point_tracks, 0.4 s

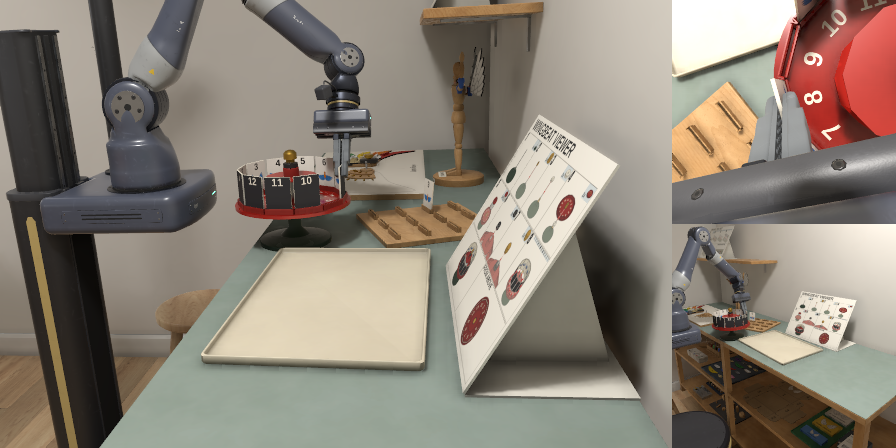R 11 -106 1268, -2 99 -13, -98 0 18, 2. Base. Camera 398, -5 -96 -28
0: (341.8, 111.7, 1.284)
1: (345.9, 169.8, 1.266)
2: (335.0, 170.0, 1.270)
base: (0.000, 0.000, 0.000)

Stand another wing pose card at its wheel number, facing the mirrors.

0: (341.4, 111.6, 1.289)
1: (345.8, 169.5, 1.272)
2: (335.9, 169.7, 1.275)
